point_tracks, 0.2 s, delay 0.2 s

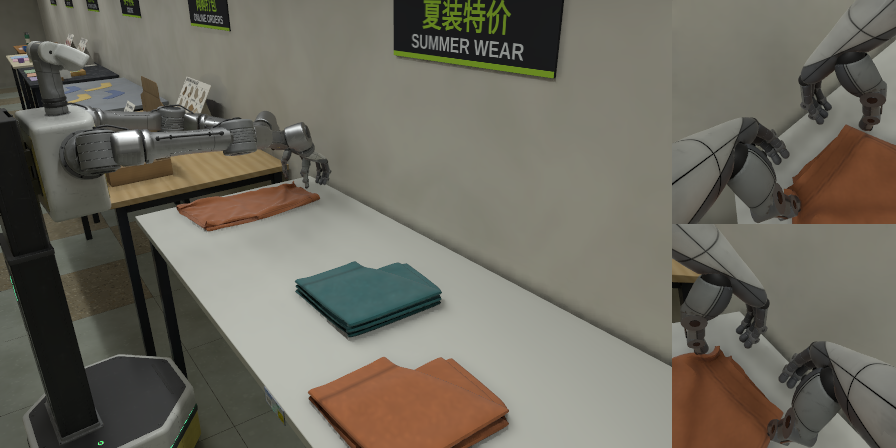R -88 -157 2154, -7 91 40, 65 -27 71, 53, tips 13 16 134, 24 85 135, 6 86 136, -12 86 132. L -159 -195 2246, 1 95 30, -93 12 -35, 53, tips 13 -16 134, 25 -86 135, 7 -85 136, -12 -86 131. Base. Camera 1587, -4 -92 -40
0: (313.4, 150.6, 2.105)
1: (305.2, 183.4, 2.128)
2: (318.2, 179.2, 2.180)
3: (0.013, 0.016, 0.134)
4: (0.024, 0.085, 0.135)
5: (0.006, 0.086, 0.136)
6: (-0.012, 0.086, 0.132)
10: (293.4, 143.0, 2.210)
11: (285.6, 174.3, 2.233)
12: (303.3, 172.6, 2.258)
13: (0.013, -0.016, 0.134)
14: (0.025, -0.086, 0.135)
15: (0.007, -0.085, 0.136)
16: (-0.012, -0.086, 0.131)
base: (0.000, 0.000, 0.000)

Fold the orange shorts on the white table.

0: (314.6, 158.1, 2.119)
1: (306.4, 190.6, 2.142)
2: (319.4, 186.2, 2.194)
6: (-0.011, 0.086, 0.132)
10: (295.6, 150.5, 2.218)
11: (287.8, 181.6, 2.242)
12: (305.5, 179.7, 2.267)
16: (-0.012, -0.086, 0.132)
